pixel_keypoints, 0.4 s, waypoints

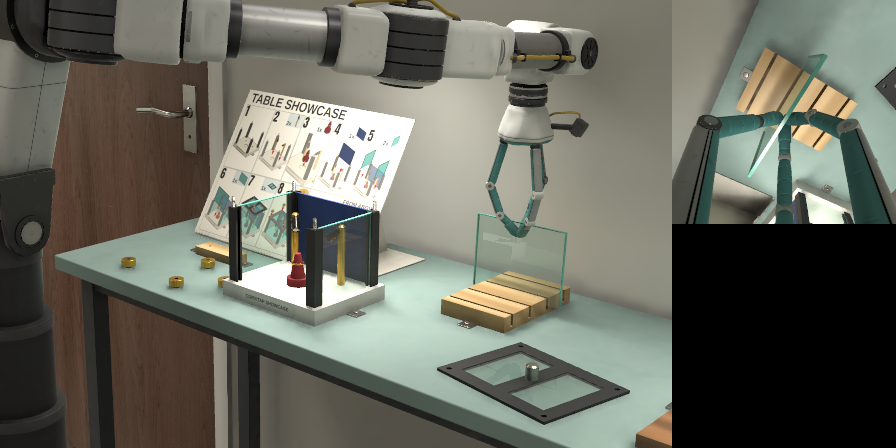R 294 9 1787, -1 96 28, -67 20 -71, 0, tips 0 -8 198, 3 3 199, -4 3 199. Base. Camera 637, 1 -96 -28

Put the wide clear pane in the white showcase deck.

R687371495693475504671487487t500526488i468481480m531481481 B500500500
